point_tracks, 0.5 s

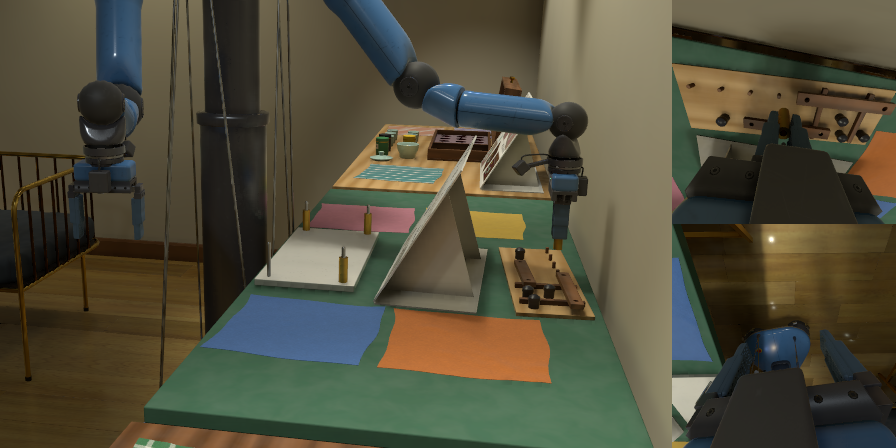R -398 12 1425, -2 97 26, -100 -2 -1, 94. L 452 15 1649, 0 97 26, -18 25 -95, 17. Base. Camera 1338, 2 -97 -26
0: (103.9, 162.4, 1.394)
1: (140.3, 230.5, 1.425)
2: (75.1, 229.4, 1.425)
10: (562.9, 172.2, 1.618)
11: (559.1, 232.8, 1.631)
12: (557.7, 228.1, 1.667)
base: (0.000, 0.000, 0.000)

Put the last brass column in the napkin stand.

0: (103.6, 162.4, 1.394)
1: (140.1, 230.5, 1.425)
2: (74.9, 229.5, 1.425)
10: (537.4, 124.1, 1.579)
11: (539.7, 186.0, 1.593)
12: (541.1, 184.2, 1.612)
